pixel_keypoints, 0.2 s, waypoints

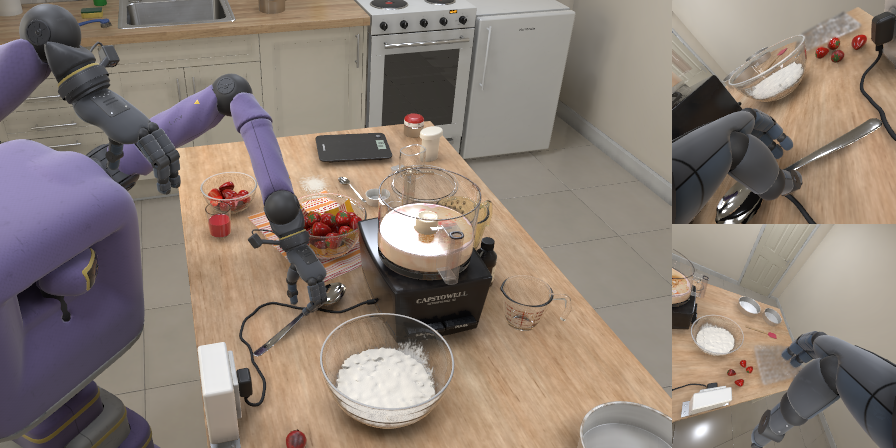R -265 -72 904, -1 83 55, 86 29 -42, 83, tips 17 -11 104, 26 92 107, 7 92 107. L -70 164 1384, -13 90 42, -77 -36 53, 28, tips 17 -19 105, 26 -62 106, 7 -62 106. Camera 948, 0 -83 -55

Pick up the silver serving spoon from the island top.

R290295500278406500333435500 L472557511458625510472638512t500500500i500500500m500500500
